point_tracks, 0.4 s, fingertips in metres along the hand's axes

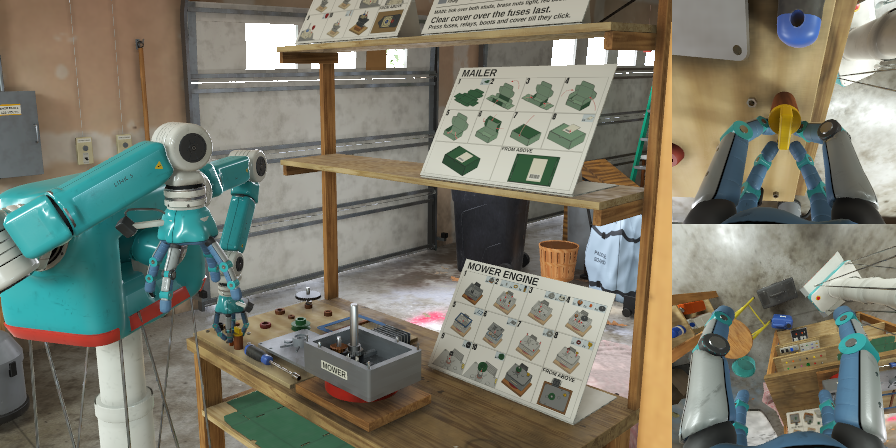R -215 97 1024, 2 98 22, 32 -21 92, 126, tips 0 -73 123, 72 0 123, 0 72 123, -72 0 123. L -295 316 1934, 1 98 21, 1 21 -98, 22, tips 0 18 122, 18 0 123, 0 -18 123, -18 0 123. Base. Camera 751, -2 -98 -21
0: (185.4, 209.4, 0.999)
1: (164.5, 303.9, 0.957)
2: (214.6, 274.4, 1.092)
3 thumb: (0.000, -0.073, 0.123)
4 index: (0.072, 0.000, 0.123)
5 middle: (0.000, 0.072, 0.123)
6 ring: (-0.072, 0.000, 0.123)
10: (228.5, 294.5, 1.909)
11: (229.3, 337.9, 1.914)
12: (231.4, 332.4, 1.955)
13 thumb: (0.000, 0.018, 0.122)
14 index: (0.018, 0.000, 0.123)
15 middle: (0.000, -0.018, 0.123)
16 ring: (-0.018, 0.000, 0.123)
base: (0.000, 0.000, 0.000)

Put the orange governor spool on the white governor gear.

10: (228.8, 298.4, 1.912)
11: (229.5, 341.8, 1.917)
12: (231.6, 336.1, 1.958)
13 thumb: (0.000, 0.018, 0.123)
14 index: (0.019, 0.000, 0.123)
